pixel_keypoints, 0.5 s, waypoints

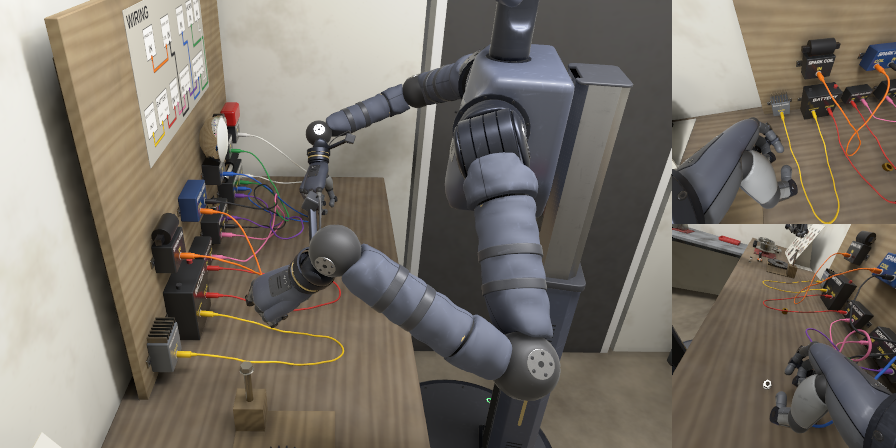R -19 -34 1495, 30 88 36, -41 46 -79, 16, tips 17 25 106, 17 69 108, 6 43 74, -10 40 66, -22 39 59. L -92 135 931, 7 46 88, 98 -20 2, 10, tips 18 -29 107, 17 -65 108, 7 -43 74, -10 -40 66, -21 -39 59. Base. Camera 781, 1 -86 -51

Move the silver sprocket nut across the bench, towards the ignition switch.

R484374469499434468495439472t500504500i500496499m500501500r500501501l500501500 L433577500453613500438617500t500500500i500500500m500500500r500500500l500500500
